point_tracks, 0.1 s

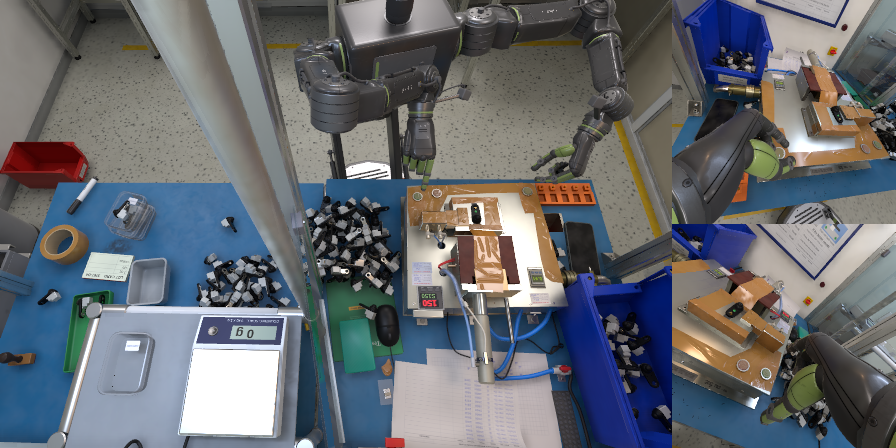R 224 -141 990, 4 58 81, -3 81 -58, 71, tips 15 -11 123, 15 105 124, 6 43 74, -10 41 66, -21 39 59. L 530 -134 989, -73 29 61, -14 -95 28, 6, tips 15 -32 125, 16 -62 126, 6 -43 74, -10 -40 66, -21 -39 59. Base. Camera 1014, -3 -41 -91
0: (427.8, 133.7, 0.892)
1: (418.6, 157.0, 1.016)
2: (422.2, 182.2, 0.963)
3: (0.015, -0.011, 0.123)
4: (0.015, 0.105, 0.124)
5: (0.006, 0.043, 0.074)
6: (-0.010, 0.041, 0.066)
7: (-0.021, 0.039, 0.059)
10: (590.3, 153.4, 0.915)
11: (536.2, 167.4, 0.992)
12: (539.1, 176.4, 0.985)
13: (0.015, -0.032, 0.125)
14: (0.016, -0.062, 0.126)
15: (0.006, -0.043, 0.074)
16: (-0.010, -0.040, 0.066)
17: (-0.021, -0.039, 0.059)
base: (0.000, 0.000, 0.000)

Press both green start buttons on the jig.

0: (427.8, 133.8, 0.892)
1: (418.5, 156.9, 1.016)
2: (422.3, 182.4, 0.963)
3: (0.015, -0.013, 0.123)
5: (0.006, 0.044, 0.073)
6: (-0.010, 0.040, 0.066)
7: (-0.021, 0.040, 0.059)
10: (590.3, 153.5, 0.915)
11: (536.2, 167.5, 0.992)
12: (539.1, 176.5, 0.985)
13: (0.014, -0.031, 0.125)
14: (0.015, -0.062, 0.126)
16: (-0.010, -0.040, 0.065)
